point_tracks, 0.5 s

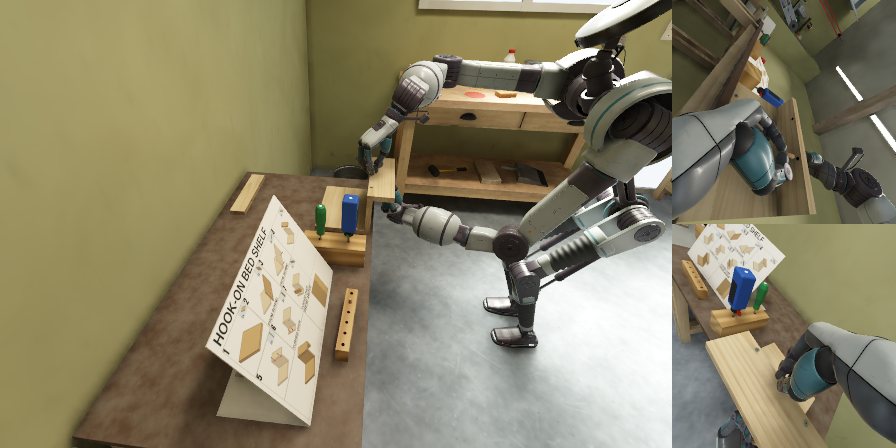R 124 -185 1108, -1 78 62, -93 22 -30, 0, tips 21 50 152, 30 65 155, 6 63 154. L 191 -149 1189, -22 -79 -58, 38 -62 69, 0, tips 24 -46 133, 27 -67 136, 9 -56 77. Base. Camera 727, 1 -78 -62
0: (375.1, 133.8, 1.034)
1: (374.6, 167.3, 1.111)
2: (369.3, 168.3, 1.105)
3: (0.021, 0.050, 0.152)
4: (0.030, 0.065, 0.155)
5: (0.006, 0.063, 0.154)
10: (392.2, 208.5, 1.258)
11: (388.9, 180.0, 1.196)
12: (387.3, 183.0, 1.182)
13: (0.024, -0.046, 0.133)
14: (0.027, -0.067, 0.136)
15: (0.009, -0.056, 0.077)
base: (0.000, 0.000, 0.000)

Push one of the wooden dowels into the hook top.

0: (374.3, 138.3, 1.043)
1: (373.9, 171.3, 1.120)
2: (368.6, 172.3, 1.114)
3: (0.026, 0.086, 0.135)
4: (0.029, 0.040, 0.143)
5: (0.007, 0.053, 0.148)
10: (392.2, 208.5, 1.258)
11: (388.9, 180.0, 1.196)
12: (387.4, 182.9, 1.182)
13: (0.026, -0.058, 0.126)
14: (0.029, -0.055, 0.128)
